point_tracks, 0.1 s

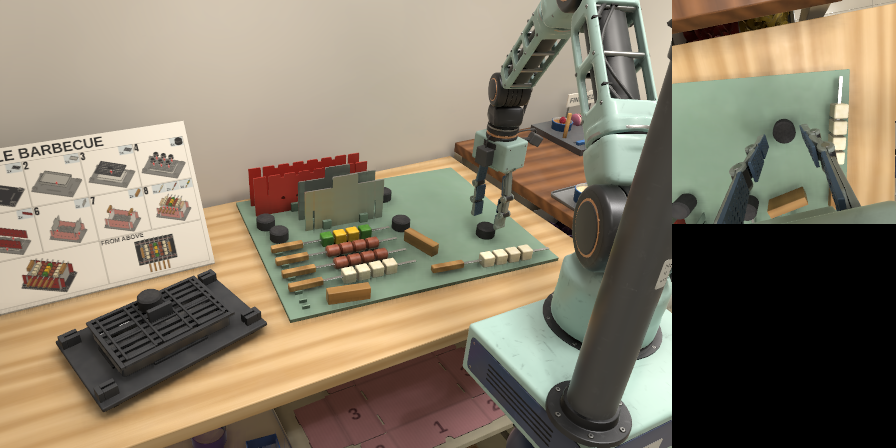R 337 -25 1317, -1 86 52, 52 45 -73, 57. Base. Camera 1575, 1 -85 -53
0: (496.0, 162.2, 1.255)
1: (475.6, 204.2, 1.345)
2: (500.2, 219.4, 1.289)
base: (0.000, 0.000, 0.000)

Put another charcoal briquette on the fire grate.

0: (494.7, 169.7, 1.263)
1: (474.6, 210.9, 1.353)
2: (498.9, 226.3, 1.297)
